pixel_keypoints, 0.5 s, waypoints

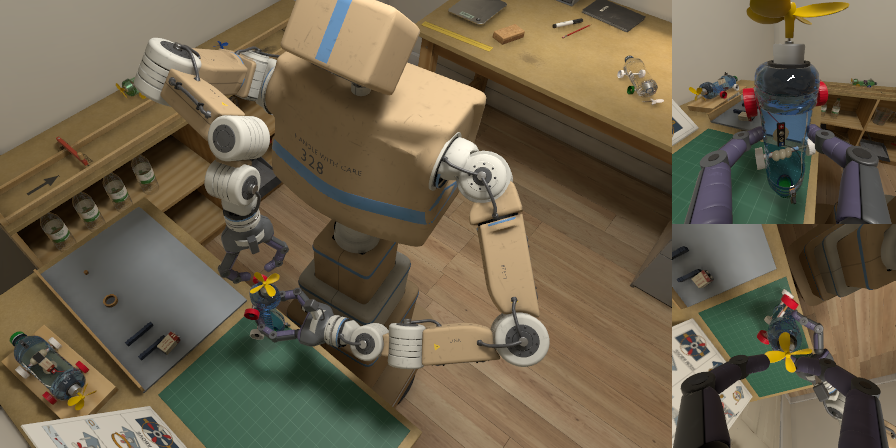R -148 97 977, 7 70 71, 90 -35 26, 27, tips 0 -23 131, 0 21 131. L -142 182 1072, -89 -19 41, 40 -75 52, 45, tips 0 33 146, 0 -28 146. Base. Camera 1087, 0 -61 -79

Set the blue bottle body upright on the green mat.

R376513543370581538401574533t500493500i500509500 L483640469439611477427637476t500483496i500524492 B500500500
